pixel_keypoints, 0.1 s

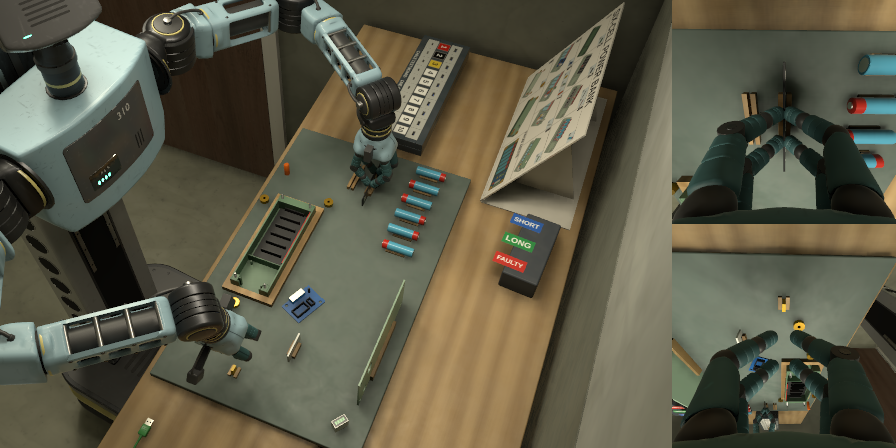R -174 198 1220, 11 34 94, -93 -29 21, 12, tips 19 -14 131, 19 14 131, -19 14 131, -19 -14 131. L 79 -103 1523, 0 60 80, 92 31 -23, 0, tips 19 7 130, 19 -7 131, -19 -6 131, -19 7 131. Base. Camera 1199, 0 -60 -80

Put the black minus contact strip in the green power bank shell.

R379651500405676500390669500t500500500i500500500m500500500r500500500 L537355485t500491495i500514492m500516492r500486493 B500500500
